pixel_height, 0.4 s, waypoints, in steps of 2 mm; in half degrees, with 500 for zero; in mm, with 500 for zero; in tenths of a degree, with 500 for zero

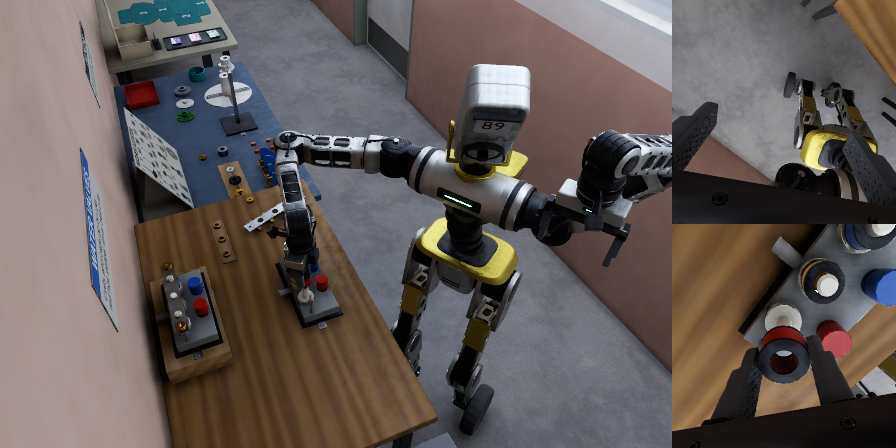R -117 1098 924, 0 100 0, 28 0 96, 39. L 424 716 668, 0 100 0, -80 0 59, 110. Base. Camera 2097, -2 70 72, 100 3 0

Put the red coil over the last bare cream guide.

R304284481500500500496 L573244690
